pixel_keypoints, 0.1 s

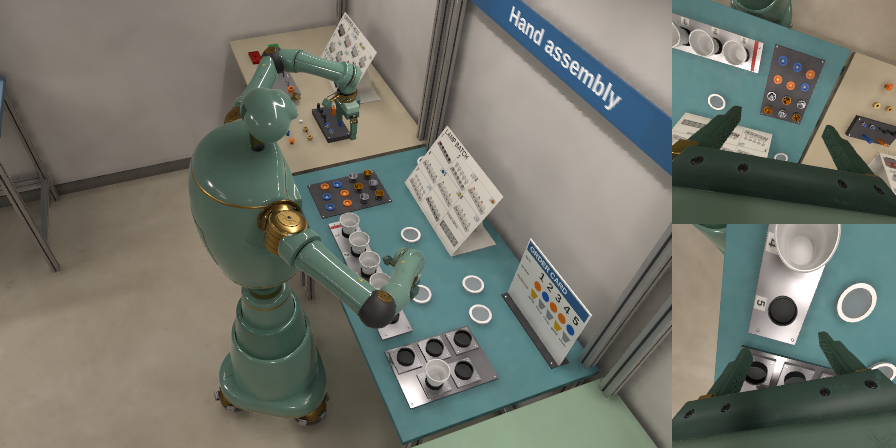R 204 250 1713, -3 68 74, 65 -55 53, 90. L 36 -345 1925, 0 68 73, -39 -68 63, 110. Base. Camera 1547, 2 -68 -73

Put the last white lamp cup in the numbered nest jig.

R576600480561652480581618481 L510311500 B500500500
